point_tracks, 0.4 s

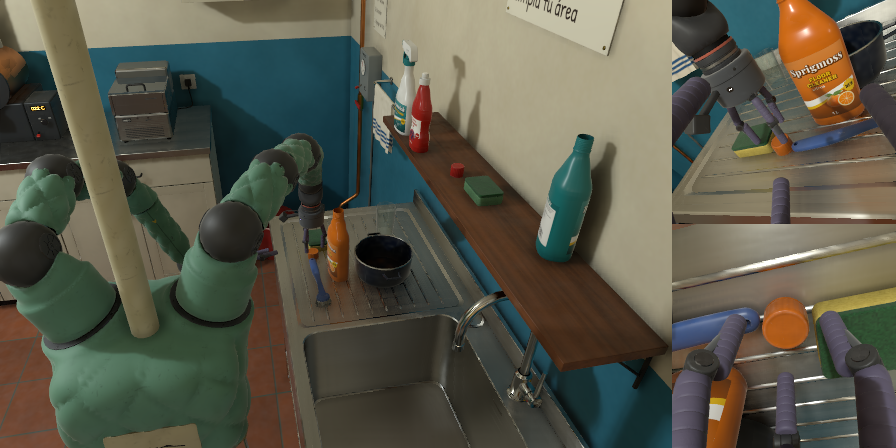R -82 70 1744, 0 83 55, -52 -47 71, 58. L -198 54 1551, 90 -23 36, 43 50 -75, 102. Camera 1970, 0 -83 -55
0: (310.3, 214.0, 1.678)
1: (316.7, 249.3, 1.717)
2: (305.7, 237.9, 1.772)
10: (231.6, 250.8, 1.508)
11: (277.0, 251.6, 1.505)
12: (263.6, 230.6, 1.597)

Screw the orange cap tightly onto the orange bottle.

0: (310.3, 222.0, 1.695)
1: (315.9, 256.1, 1.737)
2: (306.4, 246.0, 1.785)
